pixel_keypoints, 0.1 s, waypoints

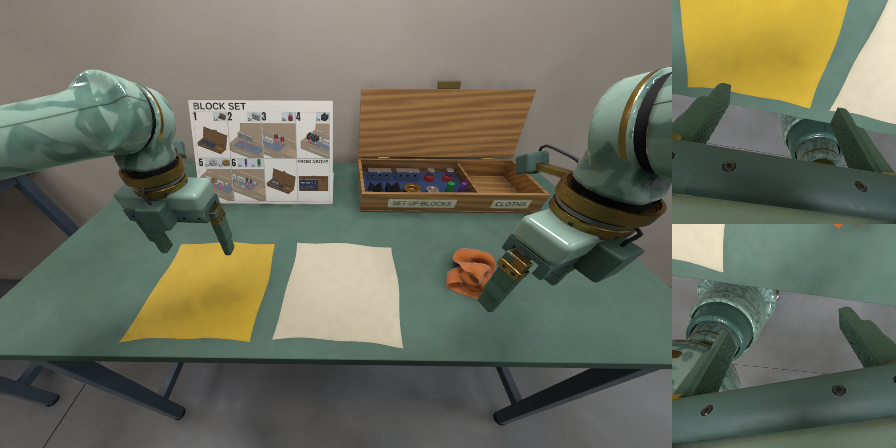R 242 81 315, 0 74 68, 94 -24 25, 100. L -235 36 409, -1 74 68, 100 3 -1, 97. Base. Head 0 43. Camera 1344, 0 -73 -68

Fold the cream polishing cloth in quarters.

R738490524644616512707568527 L336445518400537506335527524 B500500500 E504500
